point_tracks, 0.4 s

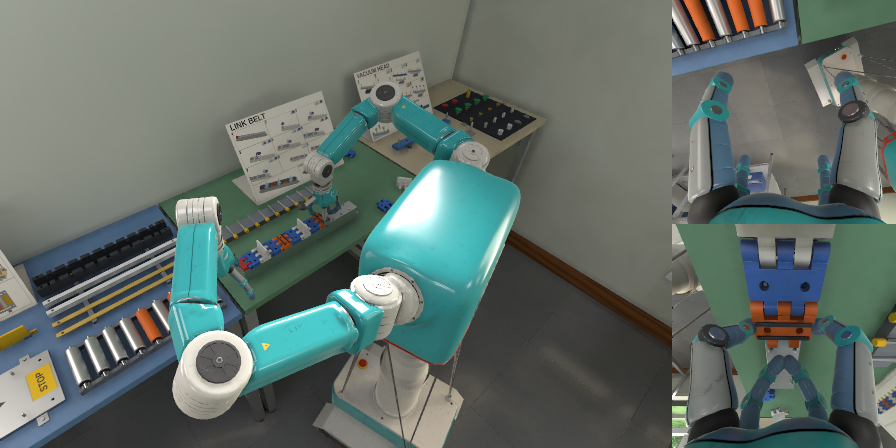R -28 -36 1297, 11 62 78, 5 -78 62, 37, tips 0 -44 123, 43 0 123, 0 7 113, -6 0 113. L -253 139 853, -2 72 70, 28 -66 69, 126, tips 0 73 123, 73 0 123, 0 -73 123, -73 0 123. Base. Camera 951, 2 -72 -70
0: (321.9, 187.5, 1.204)
1: (326.2, 219.0, 1.280)
2: (327.2, 205.9, 1.315)
3: (0.000, -0.044, 0.123)
4: (0.043, 0.000, 0.123)
5: (0.000, 0.007, 0.113)
6: (-0.006, 0.000, 0.113)
10: (208.9, 249.8, 0.769)
11: (235.3, 262.0, 0.903)
12: (202.7, 313.7, 0.802)
13: (0.000, 0.073, 0.123)
14: (0.073, 0.000, 0.123)
15: (0.000, -0.073, 0.123)
16: (-0.073, 0.000, 0.123)
base: (0.000, 0.000, 0.000)

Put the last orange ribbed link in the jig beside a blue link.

0: (321.9, 188.2, 1.206)
1: (326.3, 217.8, 1.286)
2: (327.1, 208.2, 1.312)
3: (0.000, -0.014, 0.113)
4: (0.002, 0.003, 0.106)
5: (0.000, 0.002, 0.111)
6: (-0.002, 0.000, 0.110)
10: (209.0, 249.8, 0.769)
11: (235.4, 262.0, 0.903)
12: (202.8, 313.8, 0.802)
